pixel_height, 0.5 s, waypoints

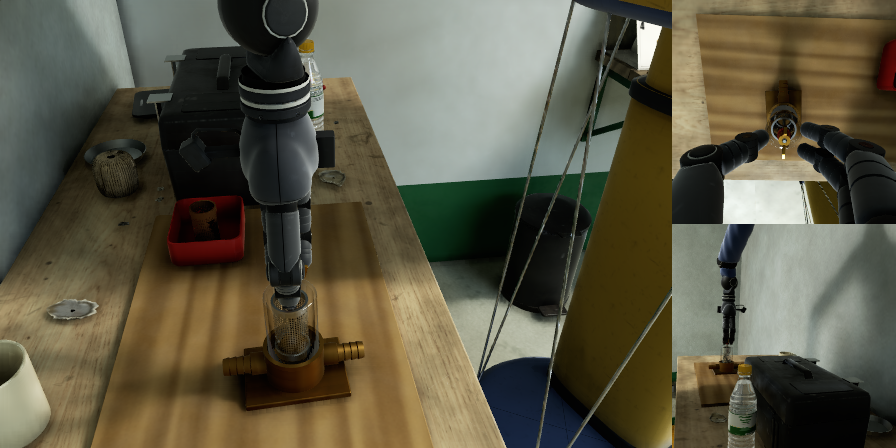R -53 359 448, 0 100 0, -8 0 100, 38, tips 0 -31 176, 15 30 178, -15 29 178. Camera 531, -1 56 83, 100 1 0

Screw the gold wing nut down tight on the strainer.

R287269171500500500485t500508500i500494500m500492500
